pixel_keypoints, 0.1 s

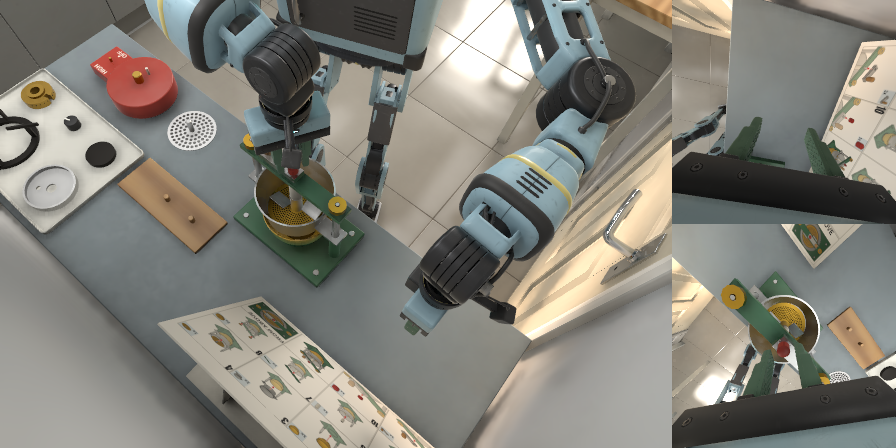R -70 -100 748, -3 43 90, -94 30 -17, 30. L 141 138 747, -3 43 90, -65 68 -35, 60. Base. Camera 884, 3 -43 -90

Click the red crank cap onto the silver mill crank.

R450330494470396495440409495 L604594502572656502601601502
